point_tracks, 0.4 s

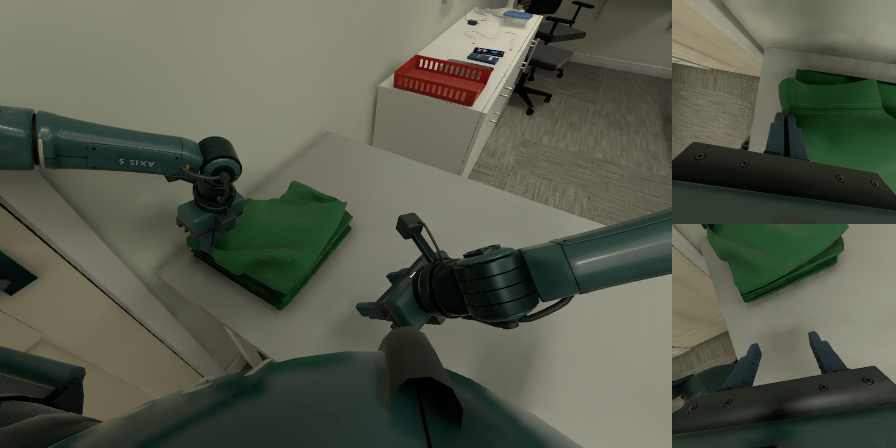R 71 111 474, -41 25 88, 70 -53 48, 67. L -261 40 606, -36 67 65, 53 -43 73, 3. Base. Head 12 48. Camera 1358, 0 -67 -74
0: (431.0, 287.8, 0.369)
1: (361.3, 310.5, 0.454)
2: (395.5, 275.7, 0.495)
10: (212.6, 200.6, 0.528)
11: (212.2, 240.0, 0.615)
12: (202.6, 245.5, 0.598)
base: (0.000, 0.000, 0.000)
head: (0.209, 0.839)

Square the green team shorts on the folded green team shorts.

0: (431.0, 287.7, 0.369)
1: (361.3, 310.4, 0.454)
2: (395.5, 275.7, 0.495)
10: (214.4, 203.0, 0.537)
11: (214.1, 241.7, 0.624)
12: (205.0, 246.9, 0.608)
head: (0.210, 0.838)
